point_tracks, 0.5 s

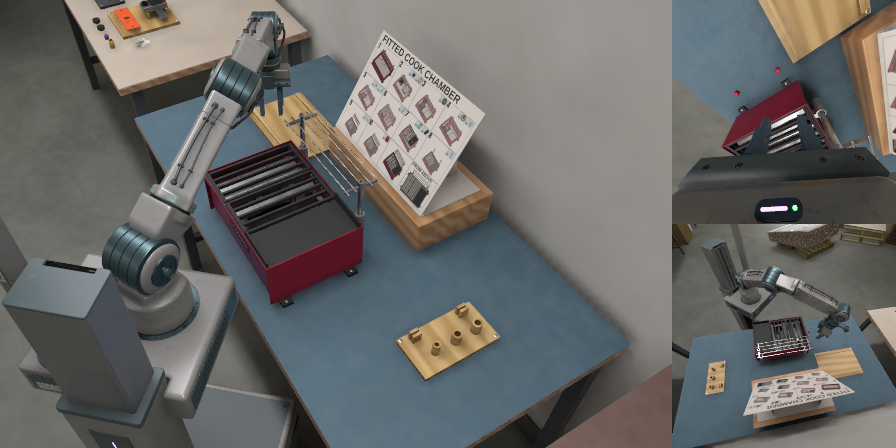R -171 -302 1665, 2 83 56, 100 -5 3, 37. Base. Camera 1252, 0 -68 -74
0: (266.9, 66.0, 1.598)
1: (259.9, 110.0, 1.665)
2: (281.3, 109.2, 1.666)
base: (0.000, 0.000, 0.000)

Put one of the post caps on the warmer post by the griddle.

0: (267.3, 101.3, 1.694)
1: (260.2, 141.5, 1.760)
2: (280.3, 141.3, 1.760)
